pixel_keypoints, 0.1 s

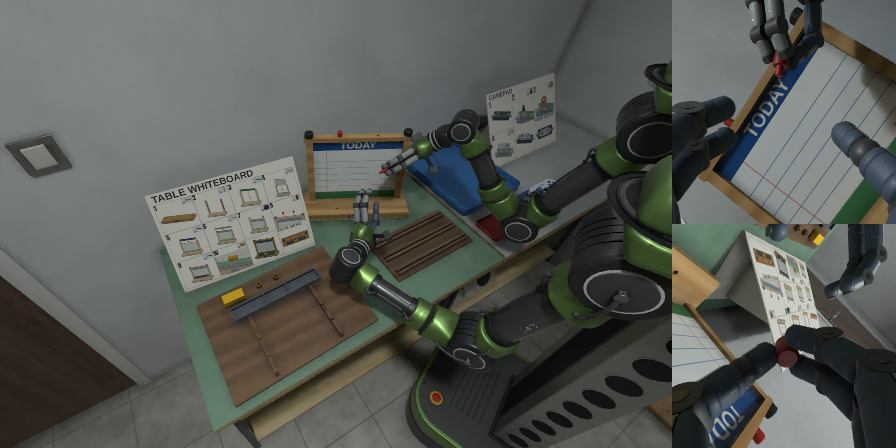R 156 -167 1006, -86 50 10, -1 18 -98, 5, tips 0 -12 145, 12 9 146, -12 10 146. L 103 -69 990, 20 -91 35, 45 41 79, 64, tips 0 41 146, 12 -40 147, -12 -40 147. Base. Camera 874, 1 -68 -73

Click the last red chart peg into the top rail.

R585361470550398478551400488t500507497i500494498m500493497 L515501497531460504528436487t500500500i500500500m500500500 B500500500
